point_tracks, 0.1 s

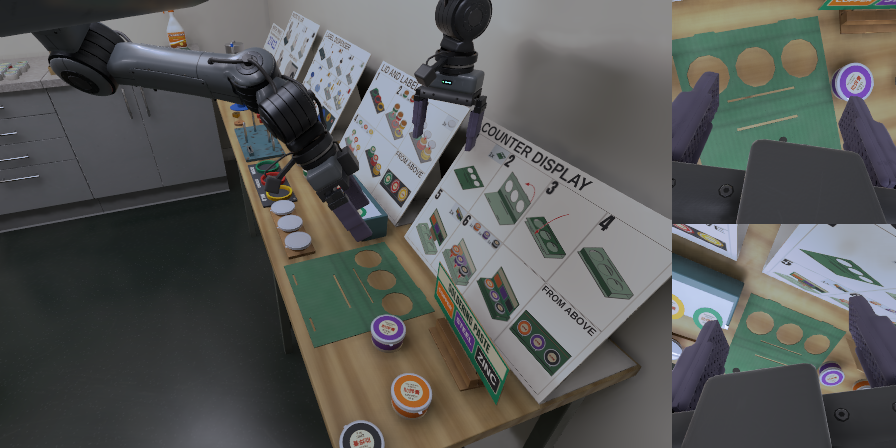R 205 -167 756, 1 81 59, 82 33 -47, 94. L 42 -14 677, 54 73 42, -3 52 -85, 94. Base. Camera 558, -1 -81 -59
0: (452.8, 70.2, 0.685)
1: (415.2, 128.9, 0.782)
2: (472.0, 142.4, 0.729)
10: (320.1, 158.8, 0.626)
11: (360.1, 232.7, 0.628)
12: (358.7, 199.1, 0.726)
base: (0.000, 0.000, 0.000)

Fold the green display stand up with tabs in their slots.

0: (452.8, 70.3, 0.685)
1: (415.2, 129.0, 0.782)
2: (472.0, 142.4, 0.729)
10: (317.4, 161.7, 0.630)
11: (355.3, 236.3, 0.631)
12: (355.0, 202.9, 0.729)
